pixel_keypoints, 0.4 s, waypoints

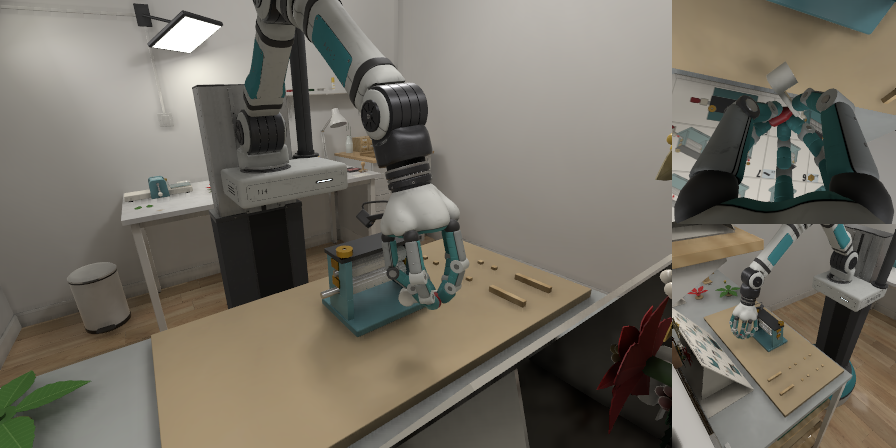R 138 95 464, 24 97 7, 95 -22 -22, 11, tips 0 -17 147, 26 -7 146, 6 9 146, -7 10 146, -23 -7 146. Base. Camera 373, -6 -94 -34

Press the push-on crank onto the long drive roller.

R504476472517610449529609434t500513493i484502493m491485489r508487491l518503491 B500500500
